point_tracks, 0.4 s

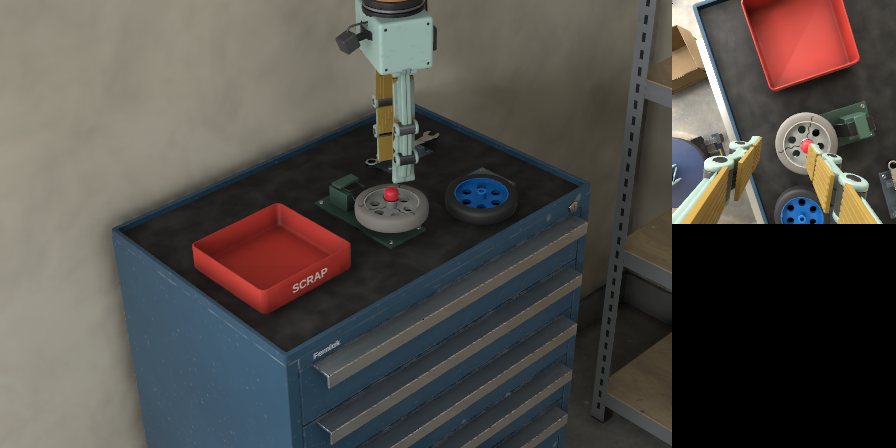R 91 -104 1712, 4 85 53, -28 -50 82, 63. Camera 1001, -3 -84 -54
0: (393.3, 82.9, 1.649)
1: (403.2, 167.1, 1.678)
2: (385.9, 142.9, 1.746)

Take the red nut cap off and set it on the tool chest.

0: (388.4, 83.4, 1.694)
1: (403.3, 160.0, 1.738)
2: (375.6, 145.7, 1.780)
